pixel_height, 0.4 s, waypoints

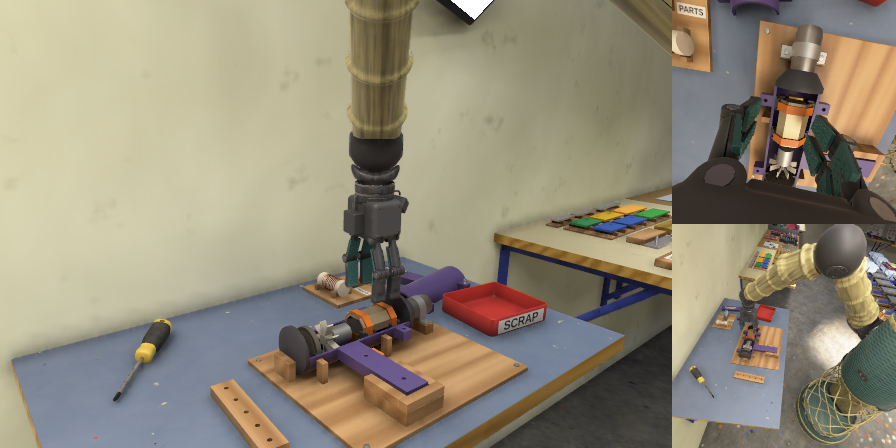R 64 312 806, 0 100 1, 51 1 -86, 66. Base. Camera 411, 0 25 97, 100 -1 0

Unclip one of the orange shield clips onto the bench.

R365289100500485500500 B500500500
